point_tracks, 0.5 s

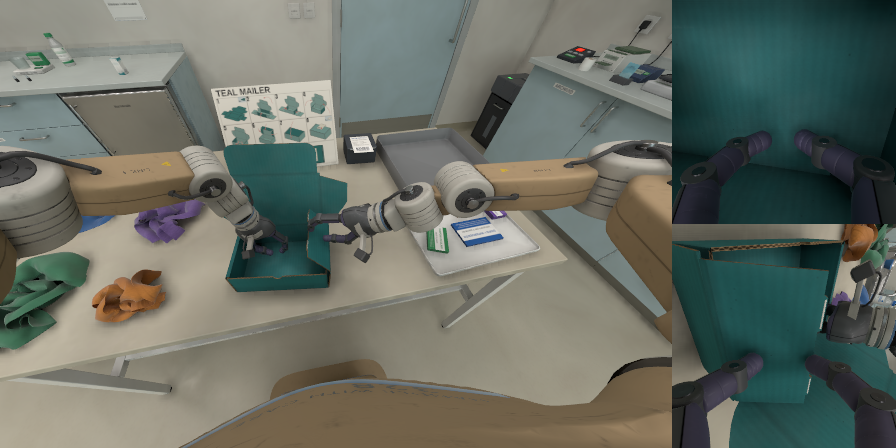R -37 21 533, -77 21 60, -62 -48 -62, 35, tips 0 -26 145, 0 26 147. L -173 76 638, 21 56 80, -97 21 11, 18, tips 0 17 145, 0 -18 146. Base. Head -10 50. Camera 560, 0 -64 -77
0: (362.2, 221.0, 0.461)
1: (326.9, 237.0, 0.550)
2: (311.7, 226.6, 0.516)
3: (0.000, -0.026, 0.145)
4: (0.000, 0.026, 0.147)
10: (253.1, 226.6, 0.542)
11: (268.0, 251.1, 0.640)
12: (280.5, 248.5, 0.636)
13: (0.000, 0.017, 0.145)
14: (0.000, -0.018, 0.146)
base: (0.000, 0.000, 0.000)
head: (-0.173, 0.874)

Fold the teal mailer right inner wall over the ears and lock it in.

0: (388.8, 232.5, 0.496)
1: (353.8, 246.6, 0.589)
2: (341.1, 238.8, 0.559)
3: (0.000, -0.026, 0.146)
4: (0.000, 0.023, 0.145)
10: (254.5, 230.9, 0.551)
11: (266.3, 255.2, 0.649)
12: (284.7, 251.3, 0.643)
13: (0.000, 0.035, 0.150)
